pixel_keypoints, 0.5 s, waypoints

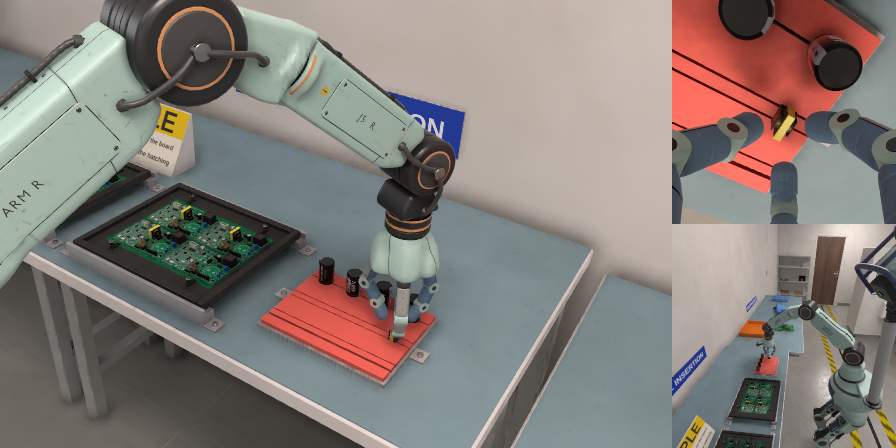R 86 131 972, -4 84 54, 84 32 -44, 31, tips 0 -23 147, 20 12 147, -21 12 147. Base. Camera 682, 4 -84 -54

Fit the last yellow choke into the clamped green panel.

R567550512542642512575663510t500500500i500500500m500500500
